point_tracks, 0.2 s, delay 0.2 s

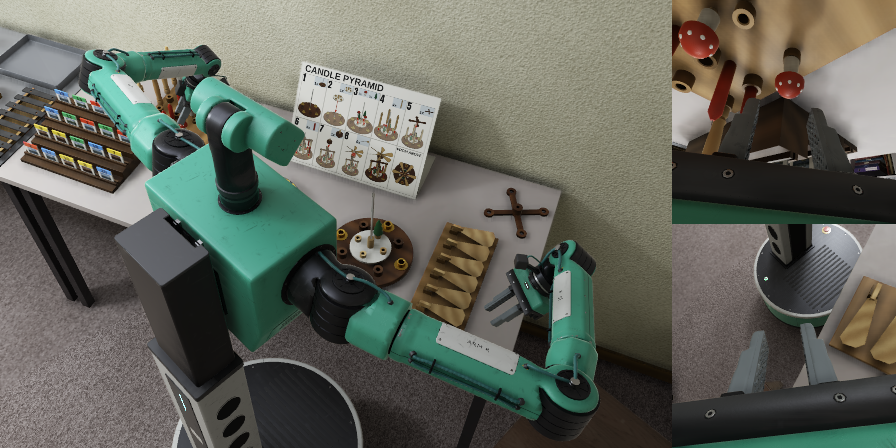R 350 199 1498, -67 58 47, -21 -75 63, 30. L -477 -335 2078, -48 65 59, 25 74 -62, 43. Base. Camera 1473, -1 -64 -77
0: (537.0, 284.1, 1.442)
1: (497.2, 322.6, 1.482)
2: (489.1, 303.8, 1.513)
10: (193.6, 83.7, 2.007)
11: (180.7, 120.6, 2.058)
12: (178.5, 107.3, 2.098)
base: (0.000, 0.000, 0.000)

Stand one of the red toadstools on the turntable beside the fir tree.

0: (537.1, 284.1, 1.442)
1: (497.2, 322.6, 1.482)
2: (489.2, 303.9, 1.513)
10: (195.6, 91.6, 2.029)
11: (182.9, 127.9, 2.080)
12: (180.6, 114.6, 2.120)
base: (0.000, 0.000, -0.001)
